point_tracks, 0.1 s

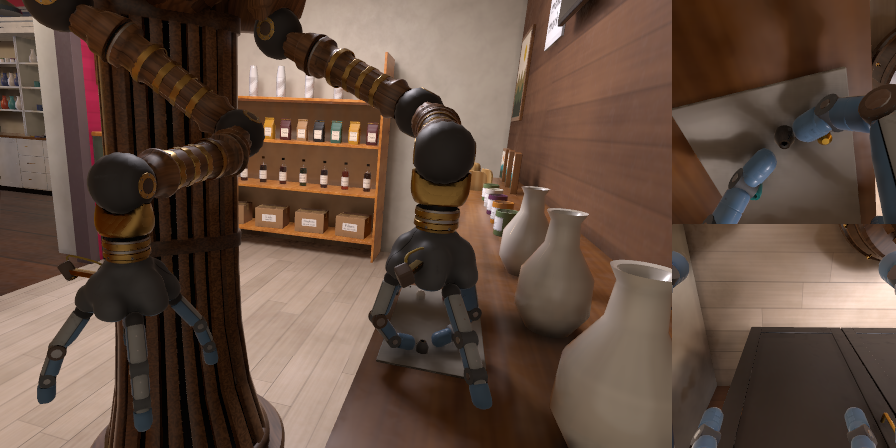R -299 220 618, -5 97 23, 87 -7 49, 195, tips 0 -110 179, 109 0 179, 0 109 179, -109 0 179. L 128 180 612, -5 97 23, -97 1 -26, 28, tips 0 24 162, 146 0 158, -1 -24 163, -146 0 158. Base. Camera 1273, 5 -97 -23
0: (129.7, 295.6, 0.590)
1: (47.7, 389.7, 0.566)
2: (208.5, 354.1, 0.671)
3: (0.000, -0.110, 0.179)
4: (0.109, 0.000, 0.179)
5: (0.000, 0.109, 0.179)
6: (-0.109, 0.000, 0.179)
10: (430.1, 268.1, 0.584)
11: (406.8, 346.4, 0.606)
12: (436.5, 343.5, 0.618)
13: (0.000, 0.024, 0.162)
14: (0.146, 0.000, 0.158)
15: (-0.001, -0.024, 0.163)
16: (-0.146, 0.000, 0.158)
base: (0.000, 0.000, 0.000)

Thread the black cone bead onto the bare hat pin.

0: (129.7, 295.6, 0.590)
1: (47.7, 389.6, 0.566)
2: (208.5, 354.1, 0.671)
10: (429.1, 271.1, 0.585)
11: (405.9, 349.2, 0.607)
12: (435.7, 346.2, 0.619)
14: (0.145, 0.000, 0.158)
16: (-0.145, 0.000, 0.158)
